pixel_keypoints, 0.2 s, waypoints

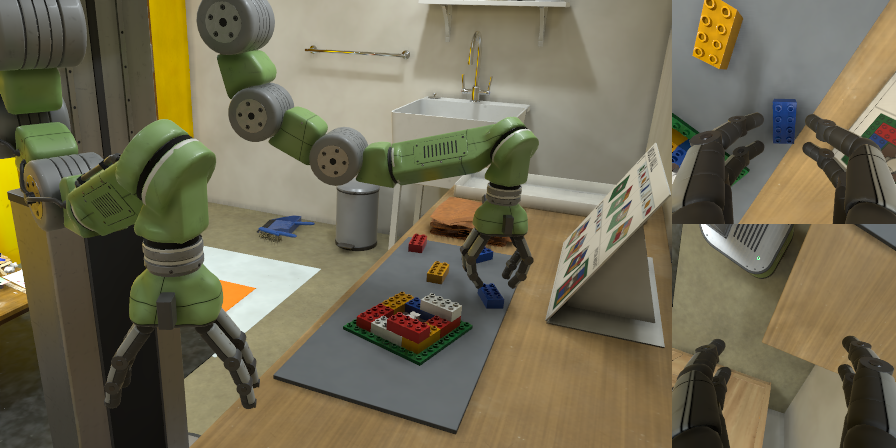R -170 182 668, -2 94 35, 100 1 2, 126, tips 18 -74 147, 18 74 147, -18 74 147, -18 -74 147. L 294 98 1118, -2 94 35, 100 1 5, 46, tips 18 31 146, 18 -31 147, -18 -31 147, -18 31 146. Base. Camera 1333, 2 -94 -35

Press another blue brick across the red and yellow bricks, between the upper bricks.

R340598499282741499414742500 L660500507668589507639589507t500495500i500505500m500506500r500495500 B500500500
